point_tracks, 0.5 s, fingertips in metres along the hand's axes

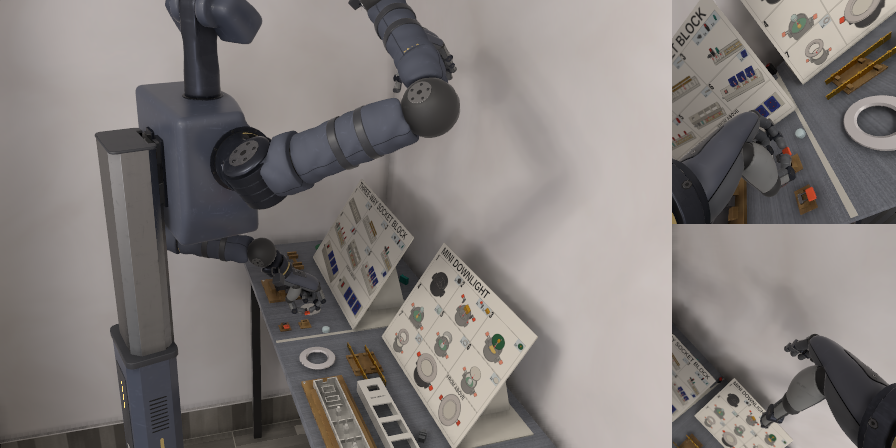R 175 -304 1386, 9 86 50, 82 -35 45, 96, tips 15 -12 123, 21 106 124, 4 106 125, -13 107 122, -28 104 102. L -75 235 1737, 3 90 44, -96 15 -25, 3, tips 18 -33 107, 18 -57 109, 7 -44 64, -10 -41 57, -22 -41 52. Base. Camera 1006, 4 -90 -43
0: (416.5, 21.4, 1.326)
1: (396.6, 86.1, 1.360)
2: (438.8, 72.4, 1.412)
3 thumb: (0.015, -0.012, 0.123)
4 index: (0.021, 0.106, 0.124)
5 middle: (0.004, 0.106, 0.125)
6 ring: (-0.013, 0.107, 0.122)
7 little: (-0.028, 0.104, 0.102)
10: (304.3, 272.8, 1.684)
11: (302.4, 312.7, 1.734)
12: (310.7, 311.1, 1.740)
13 thumb: (0.018, -0.033, 0.107)
14 index: (0.018, -0.057, 0.109)
15 middle: (0.007, -0.044, 0.064)
16 ring: (-0.010, -0.041, 0.057)
17 little: (-0.022, -0.041, 0.052)
base: (0.000, 0.000, 0.000)

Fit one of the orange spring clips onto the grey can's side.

10: (303.5, 264.1, 1.680)
11: (302.2, 304.2, 1.731)
12: (309.7, 303.1, 1.734)
13 thumb: (0.018, -0.037, 0.104)
14 index: (0.020, -0.050, 0.105)
15 middle: (0.007, -0.045, 0.062)
16 ring: (-0.010, -0.044, 0.056)
17 little: (-0.021, -0.041, 0.052)
